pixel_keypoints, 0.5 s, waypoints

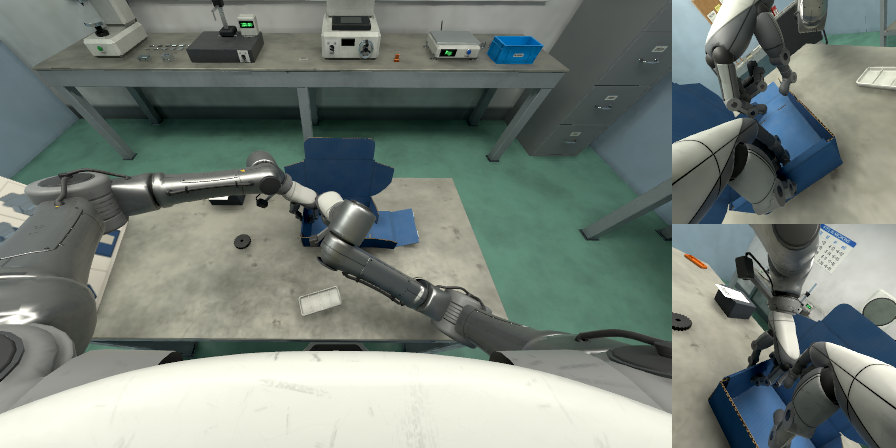R -29 -13 679, -3 39 92, -39 -85 35, 19, tips 16 25 122, 17 74 123, 6 47 80, -11 44 71. L -100 -18 763, -6 55 83, -100 -4 -5, 9, tips 16 -35 132, 25 -60 131, 7 -62 130, -11 -46 61. Base. Head 0 56. Camera 677, 0 -56 -83

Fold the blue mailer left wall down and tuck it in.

R477469497479499504477487498t500502500i500502501m500500499r501500500 L468463525467496521472496520t505462481i498511496m499511496r500500500 B500500500
